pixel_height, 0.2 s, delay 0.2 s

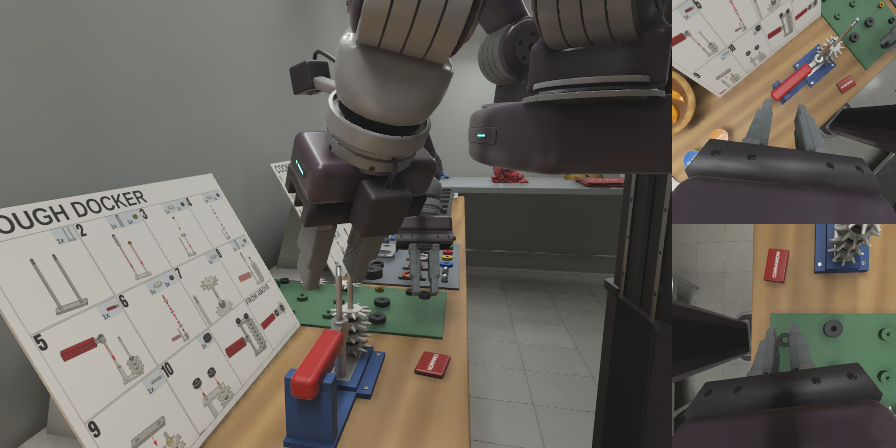R 145 256 727, -5 85 -52, -100 -1 9, 19. L -5 112 379, -23 84 49, 91 0 41, 33. Base. Camera 326, 0 19 98, 100 2 0

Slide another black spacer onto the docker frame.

R411248145499519500491 L332265214500500500500 B500500500
